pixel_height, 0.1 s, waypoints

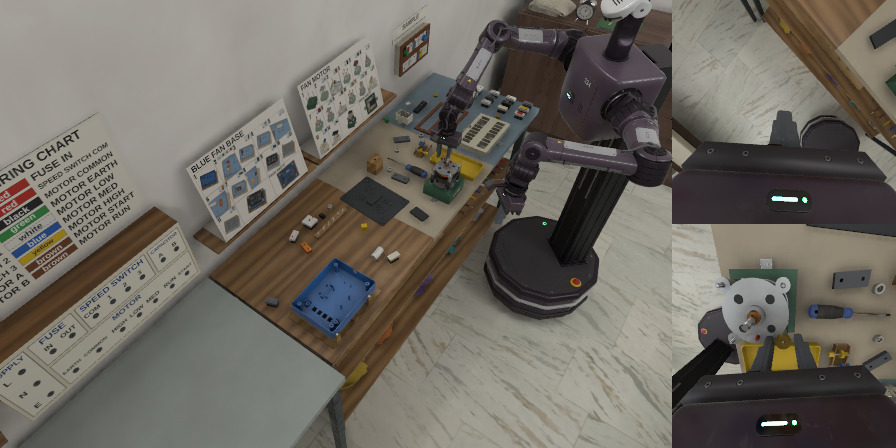R 348 1298 1459, 0 100 0, -84 0 54, 29. L 454 1203 1031, -19 98 -9, -4 8 100, 0. Base. Camera 1440, -5 76 65, 100 6 0

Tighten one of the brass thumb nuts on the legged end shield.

R443155142500469500500 L498219237500500501500 B500500500
